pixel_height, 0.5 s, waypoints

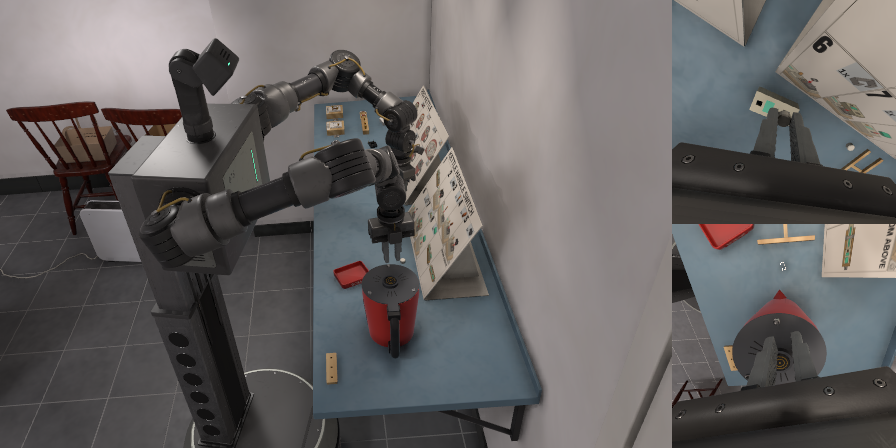R 74 990 1143, 0 100 -1, 98 0 19, 19. L 138 1096 1585, 0 100 0, 41 0 -91, 16. Base. Camera 1219, -5 61 79, 100 7 0

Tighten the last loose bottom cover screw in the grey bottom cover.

R387257210500422500500 L400192123500500500493 B500500499
